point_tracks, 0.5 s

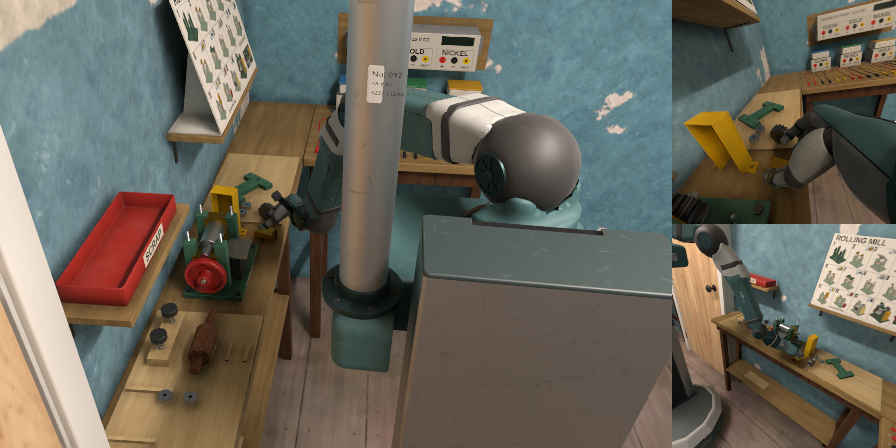R -167 -14 1436, -76 37 54, 29 -55 78, 28, tips 15 17 124, 15 77 126, 6 43 74. Base. Camera 890, 2 -81 -58
0: (302.7, 198.5, 1.371)
1: (263.6, 222.8, 1.417)
2: (271.1, 212.2, 1.455)
3: (0.015, 0.017, 0.124)
4: (0.015, 0.077, 0.126)
5: (0.006, 0.043, 0.074)
base: (0.000, 0.000, 0.000)

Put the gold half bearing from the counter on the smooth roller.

0: (307.3, 205.2, 1.387)
1: (267.3, 226.4, 1.434)
2: (275.3, 216.1, 1.472)
3: (0.015, 0.017, 0.125)
4: (0.015, 0.076, 0.125)
